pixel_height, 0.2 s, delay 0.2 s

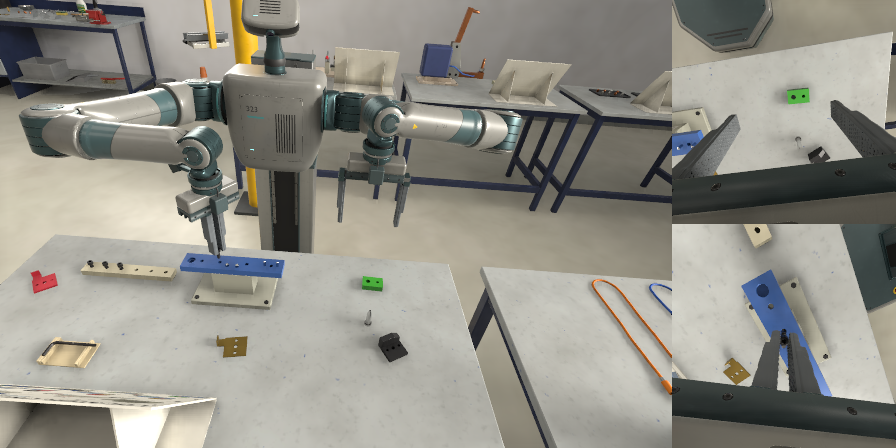R -253 579 671, 0 100 0, 61 0 80, 12. L 112 514 731, 0 100 0, 100 0 -5, 128. Base. Camera 724, 4 59 81, 100 -6 0

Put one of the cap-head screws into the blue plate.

R217252125500500500488 L367217210 B500500500
